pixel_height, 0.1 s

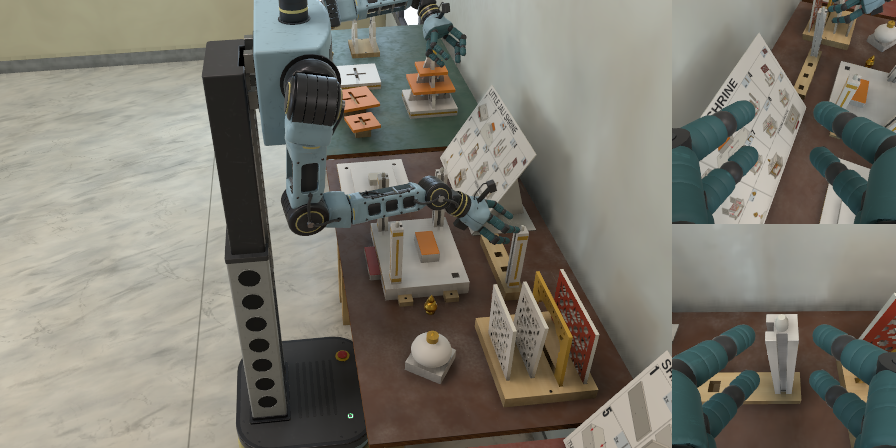R 383 1006 1258, 83 55 8, 9 0 -100, 38, tips 19 -27 131, 19 27 131, -19 27 131, -19 -26 131. L 307 802 1789, 36 57 -74, -90 0 -43, 38, tips 19 27 131, 19 -27 131, -19 -27 131, -19 27 131. Base. Camera 1198, -2 62 79, 100 3 0

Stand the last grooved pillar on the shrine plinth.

R512232172501500500499i500500500m500499500r500500500 L451056396500500500501t500500500m500500500r500501500 B500500500
